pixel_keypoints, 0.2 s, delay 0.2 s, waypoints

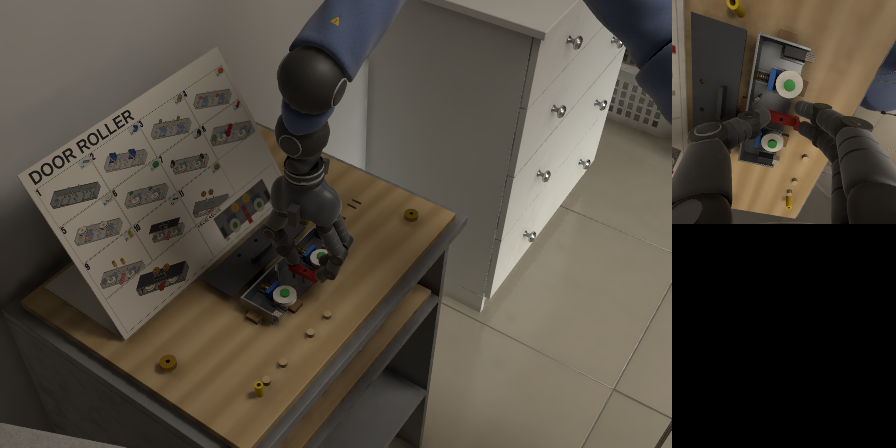R -45 58 1321, 1 71 70, 92 27 -28, 33, tips 0 -30 177, 15 22 177, -15 30 178. Base. Camera 1023, 0 -72 -69

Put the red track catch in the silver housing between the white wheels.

R468477504460552502482561505t500506498i500501500m500495499 B500500500
